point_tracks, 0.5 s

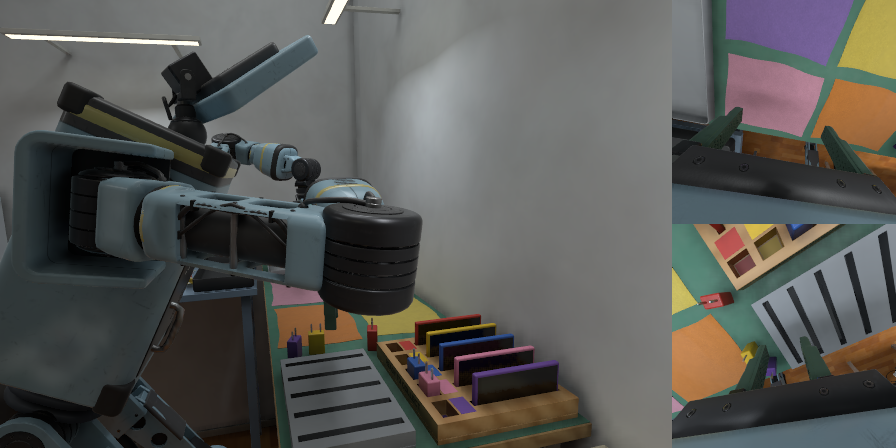R -8 173 692, 3 99 14, -5 14 -99, 44. L -84 39 1168, 3 99 14, 20 13 -97, 110. Base. Camera 1176, -3 -99 -13
0: (328.1, 253.0, 0.675)
1: (331.6, 309.6, 0.724)
2: (329.4, 323.1, 0.660)
10: (306.5, 197.3, 1.152)
11: (311.1, 238.9, 1.105)
12: (305.6, 232.3, 1.231)
base: (0.000, 0.000, 0.000)

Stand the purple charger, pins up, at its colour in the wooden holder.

0: (293.8, 250.7, 0.725)
1: (300.9, 303.7, 0.774)
2: (291.9, 315.8, 0.711)
